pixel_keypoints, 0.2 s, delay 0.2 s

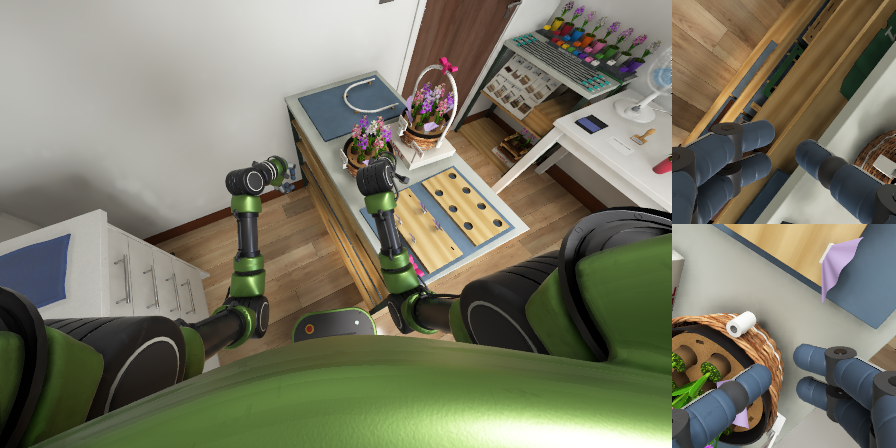R 152 -160 781, 10 6 99, -45 89 -1, 14, tips 0 -16 145, 12 14 146, -12 15 146. L -163 -153 806, 20 9 98, 43 -90 -1, 13, tips 0 16 145, 12 -14 146, -12 -15 146. Base. Camera 804, 0 -45 -89

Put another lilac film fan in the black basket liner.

R555472489556475485551482490t500500500i500500500m500500500 L439419500457427500451443500t500501500i500500500m500500500 B500500500
